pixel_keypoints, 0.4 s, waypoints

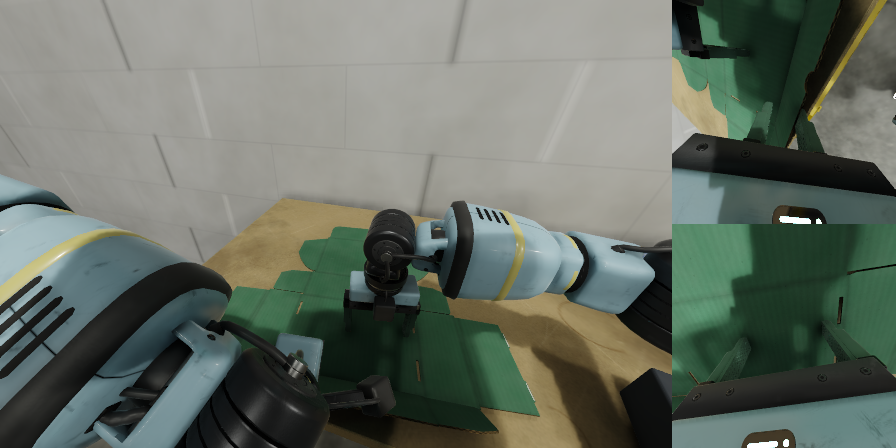R 80 199 448, 0 85 53, 100 5 -8, 100. L -42 222 324, 4 46 89, -14 88 -45, 33. Base. Camera 1196, 0 -86 -51

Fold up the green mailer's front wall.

R545592510510654505569661507 L467623735474696605481648621 B500500500
